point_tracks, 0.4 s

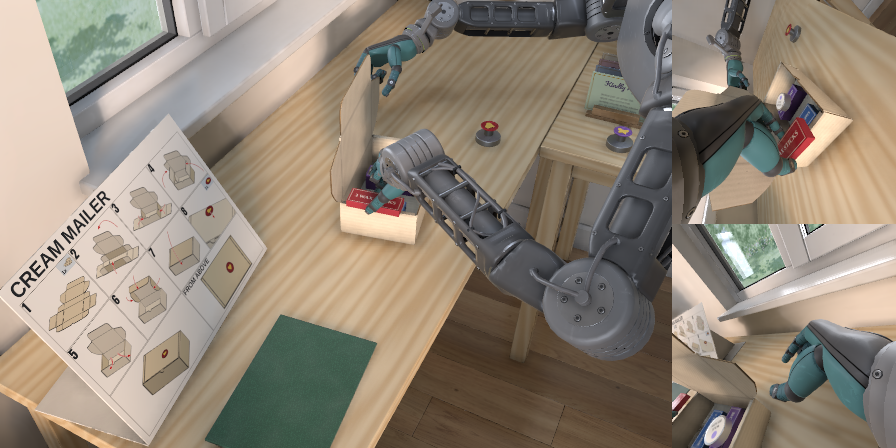R 77 -283 1460, -23 93 -28, -96 -17 24, 25, tips 15 19 125, 15 74 125, 6 44 74, -10 41 66. L 70 -44 1229, -46 55 70, -31 64 -71, 20, tips 14 -22 125, 15 -71 126, 7 -44 66, -10 -42 59. Base. Camera 873, -2 -75 -66
0: (384.3, 38.2, 1.494)
1: (382.5, 88.7, 1.455)
2: (361.7, 86.1, 1.466)
3: (0.015, 0.019, 0.125)
4: (0.015, 0.074, 0.125)
5: (0.006, 0.044, 0.074)
6: (-0.010, 0.041, 0.066)
10: (411.0, 155.6, 1.146)
11: (371.6, 205.1, 1.215)
12: (377.7, 191.2, 1.243)
13: (0.014, -0.022, 0.125)
14: (0.015, -0.071, 0.126)
15: (0.007, -0.044, 0.066)
16: (-0.010, -0.042, 0.059)
base: (0.000, 0.000, 0.000)

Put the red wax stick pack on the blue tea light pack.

0: (384.3, 38.3, 1.495)
1: (382.5, 88.6, 1.455)
2: (361.7, 86.1, 1.466)
5: (0.006, 0.043, 0.074)
10: (419.4, 133.8, 1.205)
11: (382.5, 180.3, 1.279)
12: (385.7, 172.3, 1.296)
13: (0.015, -0.029, 0.123)
14: (0.016, -0.064, 0.125)
